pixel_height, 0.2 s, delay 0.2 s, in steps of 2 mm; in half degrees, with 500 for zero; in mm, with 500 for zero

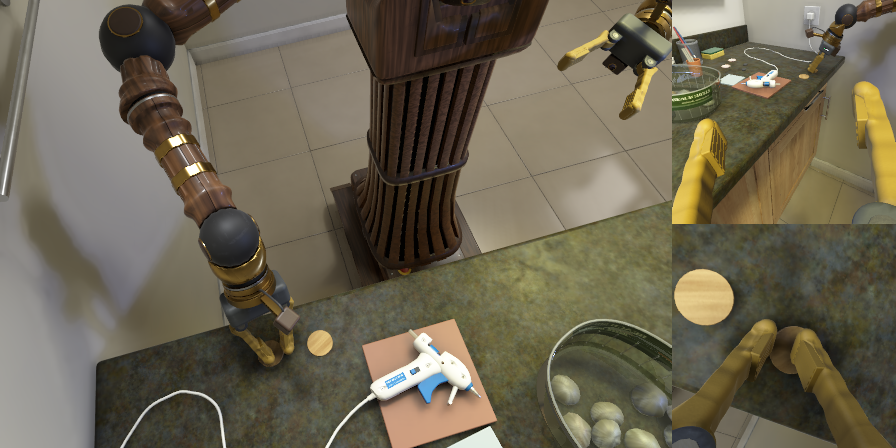R -135 637 152, 14 89 -44, -87 -10 -48, 15. L 358 464 487, -70 7 -71, -70 -26 67, 100. Camera 1566, -6 87 50, 100 7 0

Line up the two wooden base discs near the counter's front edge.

R267350474500500500501 L598084551500500500500
